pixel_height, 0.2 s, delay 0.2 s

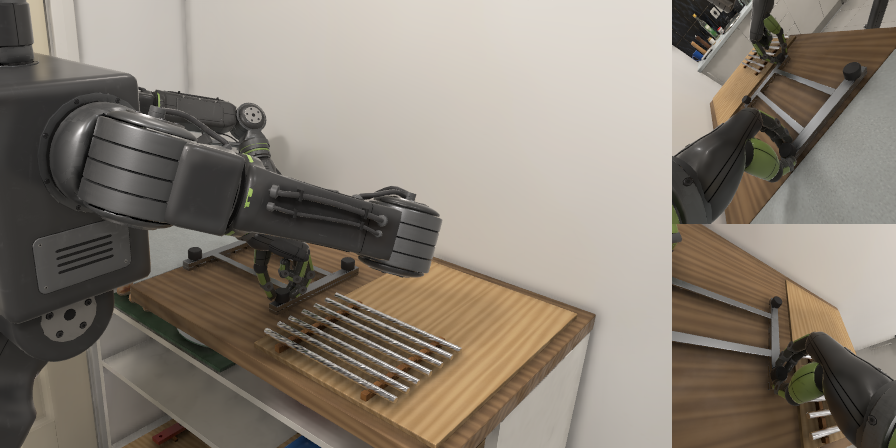R -70 489 929, 0 100 0, 91 0 41, 18, tips 15 31 124, 24 64 125, 6 64 125, -10 43 56, -22 41 51. L -133 492 1210, 1 100 -1, -49 1 87, 18, tips 15 -30 124, 24 -63 125, 6 -64 125, -10 -43 56, -22 -42 51. Base. Camera 524, 1 37 93, 100 -4 0

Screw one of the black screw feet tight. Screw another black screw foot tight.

R282289036500497500505t500496500i500503500m500503500r500500500l500500500 L261225033500497501505t500503500i500496500m500497500r500500500l501500500 B500500500
